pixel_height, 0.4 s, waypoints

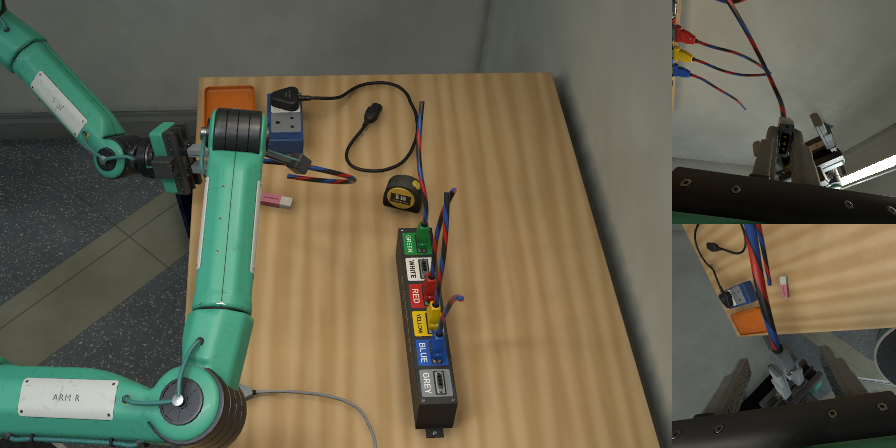R -120 1131 1127, -5 81 58, -12 57 -81, 75. L -149 1158 1155, 88 -32 -34, -20 -92 35, 14. Camera 1429, 2 75 66, 100 -2 0

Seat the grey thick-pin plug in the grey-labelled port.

R245160300503483525500 L224158273587468467486
